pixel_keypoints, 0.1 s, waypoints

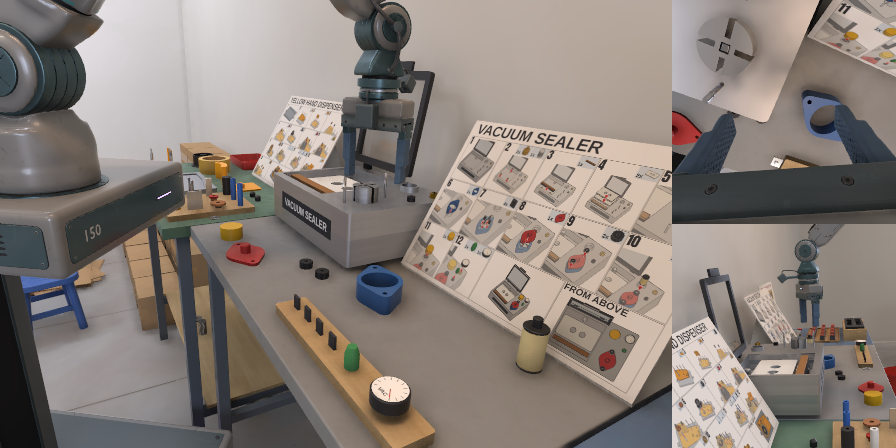R 65 -89 747, -3 94 33, 83 21 -52, 86. Camera 337, 3 -95 -32

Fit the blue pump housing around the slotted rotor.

R549353434512463415577471461
